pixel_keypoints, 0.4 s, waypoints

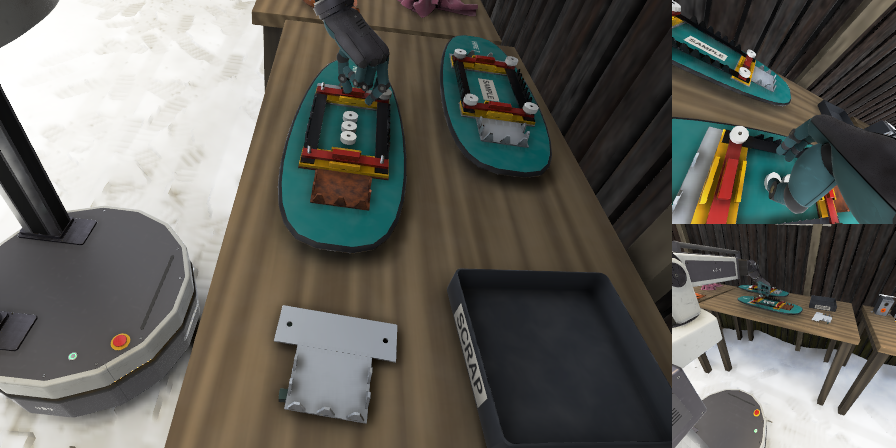R 43 -238 762, -11 67 74, 85 44 -28, 33, tips 14 24 122, 24 72 123, 6 72 123, -9 31 78, -18 32 70. Base. Camera 1338, 10 -67 -73

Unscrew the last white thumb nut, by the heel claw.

R547192525530281530540302512t499500500i500499500m500500500r500500500l500500500 B500500500
